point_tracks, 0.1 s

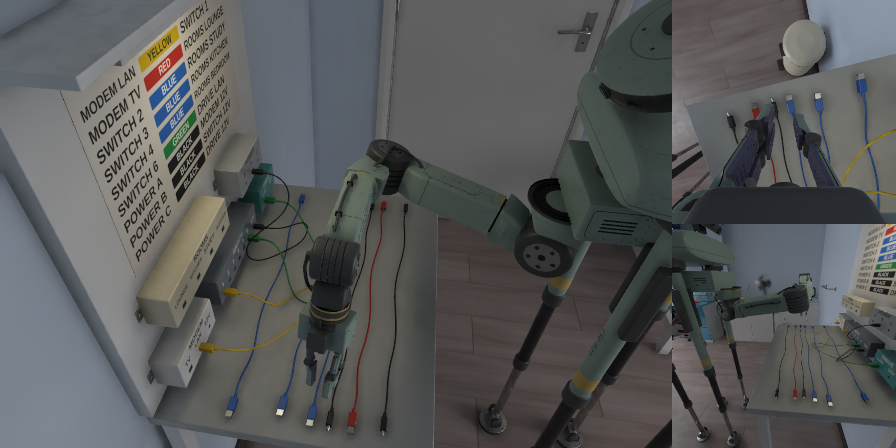R -26 272 855, -10 88 47, -92 -26 30, 24. Base. Camera 894, 0 -75 -67
0: (326.3, 324.3, 0.799)
1: (331.4, 382.2, 0.848)
2: (308.6, 373.2, 0.861)
base: (0.000, 0.000, 0.000)

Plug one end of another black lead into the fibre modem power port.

0: (332.7, 331.9, 0.799)
1: (340.5, 388.5, 0.850)
2: (316.4, 382.6, 0.858)
